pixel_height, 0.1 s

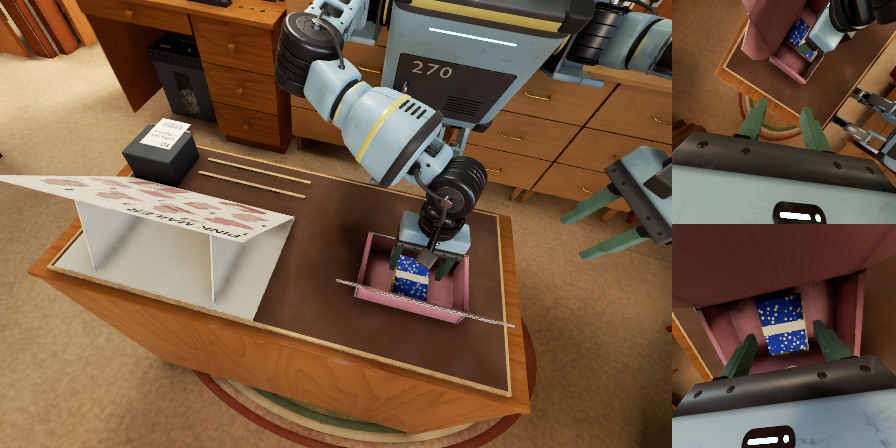R 194 539 295, -3 99 -11, -97 0 22, 78. L 377 354 257, -29 95 5, -14 -9 99, 47. Base. Camera 625, 6 81 59, 100 -7 0

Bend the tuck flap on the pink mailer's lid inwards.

R409257106497476498460 L560255266493514510511 B500500500
